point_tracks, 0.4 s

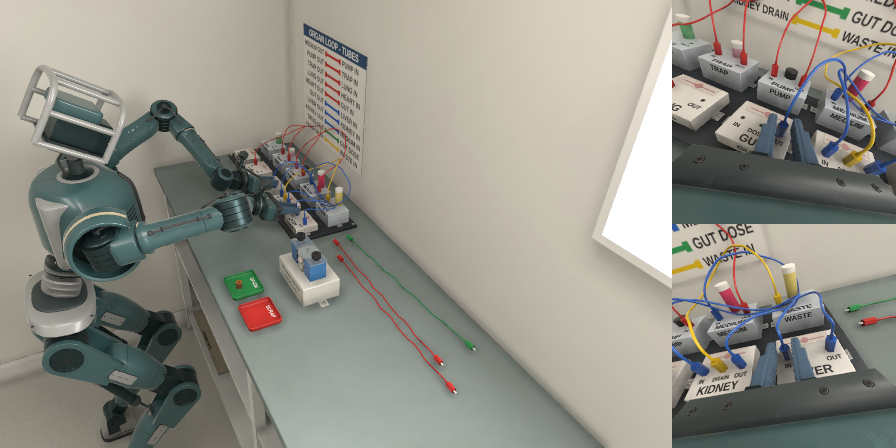R -135 -50 1727, 82 8 56, 46 50 -74, 21. L -225 -151 1875, 70 -3 71, 66 41 -63, 21. Base. Camera 973, 2 -83 -55
0: (260.2, 204.2, 1.660)
1: (291.1, 204.8, 1.742)
2: (296.1, 210.7, 1.712)
10: (243.2, 179.3, 1.789)
11: (274.6, 182.3, 1.862)
12: (267.9, 178.1, 1.887)
base: (0.000, 0.000, 0.000)

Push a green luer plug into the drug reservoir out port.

0: (252.6, 204.0, 1.646)
1: (284.0, 204.6, 1.728)
2: (288.9, 210.6, 1.698)
10: (237.3, 179.3, 1.773)
11: (269.2, 182.7, 1.846)
12: (262.6, 178.4, 1.871)
